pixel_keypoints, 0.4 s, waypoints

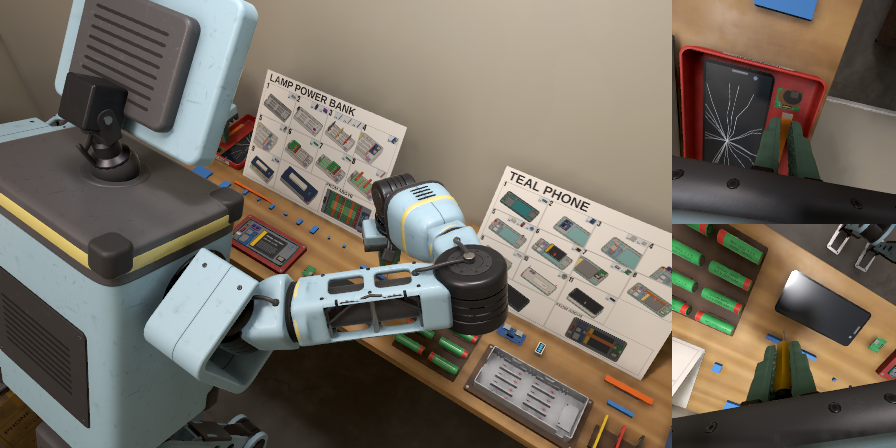R 111 84 1180, 1 66 75, -100 7 -5, 13. L -328 -255 1621, 1 66 75, -81 -43 39, 10. Base. Camera 1075, -1 -67 -75

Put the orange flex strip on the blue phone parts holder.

R555502500556557500546558500 L379308491383358490389362492 B500500500
